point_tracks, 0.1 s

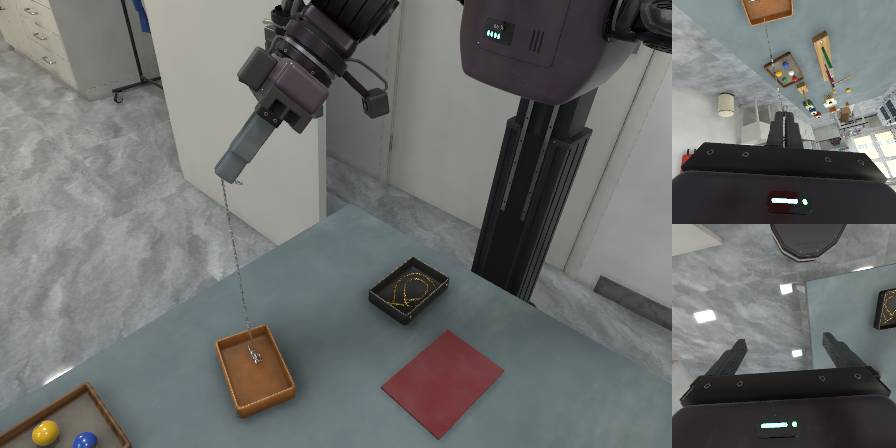R -72 -226 864, -1 79 61, 64 47 -60, 110. L -108 -58 485, -62 77 16, 25 38 -89, 3. Camera 577, 1 -79 -61
0: (292.2, 30.1, 0.790)
1: (275.1, 87.9, 0.903)
2: (317.8, 110.6, 0.825)
10: (299.6, 69.2, 0.466)
11: (229.1, 169.5, 0.475)
12: (228.0, 163.2, 0.495)

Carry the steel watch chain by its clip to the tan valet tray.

0: (292.1, 30.0, 0.790)
1: (275.1, 87.9, 0.903)
2: (317.7, 110.5, 0.825)
10: (301.3, 111.5, 0.487)
11: (235.6, 207.1, 0.499)
12: (234.5, 200.5, 0.517)
